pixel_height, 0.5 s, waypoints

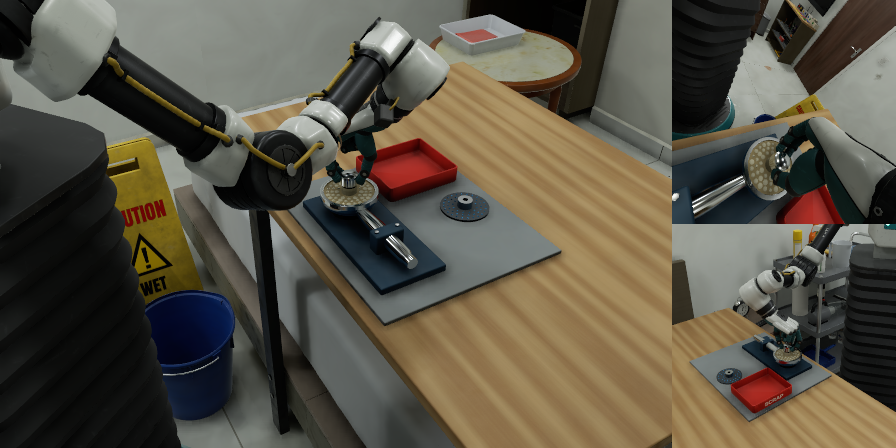R 12 603 949, -1 100 0, -92 -1 39, 23, tips 15 28 124, 24 65 125, 6 65 125, -10 43 56, -22 42 51. Base. Camera 696, -1 60 80, 100 2 0

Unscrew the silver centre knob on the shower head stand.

R349174094499584499511t500495500i500505500m500506500r500499500l500500501 B500500500
